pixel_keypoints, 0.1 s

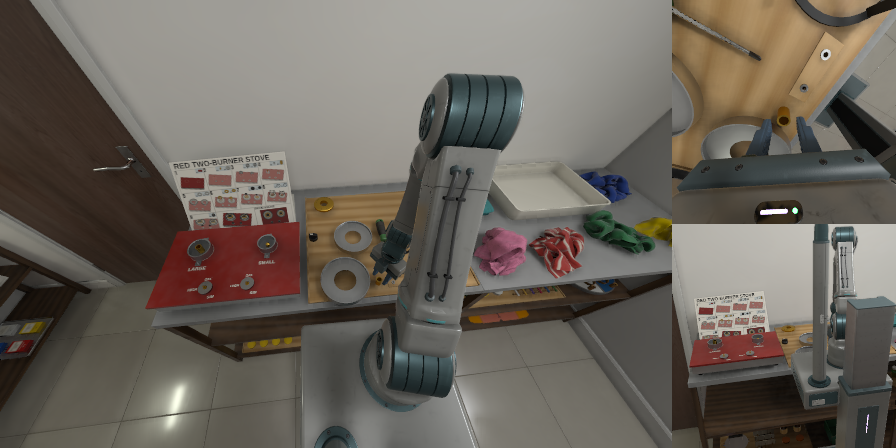R 152 179 762, -11 69 71, 63 60 -49, 35. Base. Camera 760, 0 -63 -78

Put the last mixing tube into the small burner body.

R552549513538570512548588512 B500500500
